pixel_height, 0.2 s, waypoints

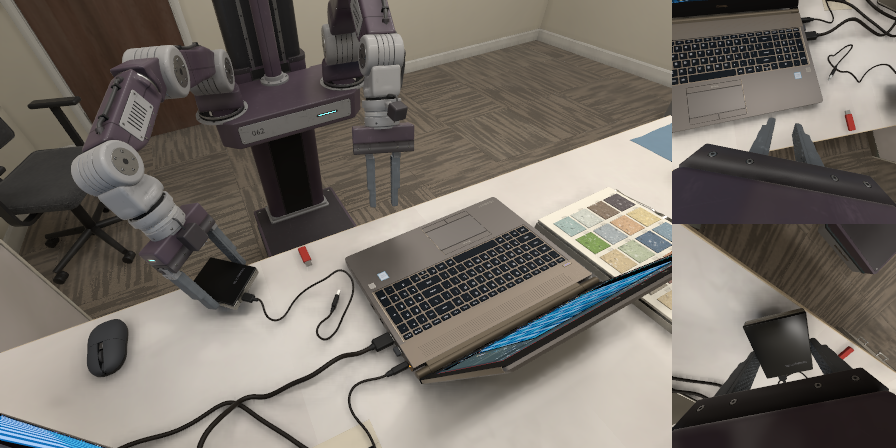R -244 503 370, 35 93 -8, 34 -5 94, 84. L 59 459 518, 0 91 -41, -100 0 0, 31. Camera 555, -6 71 70, 100 8 0

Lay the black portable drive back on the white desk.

R220290036497503508490 L382199096500500500500
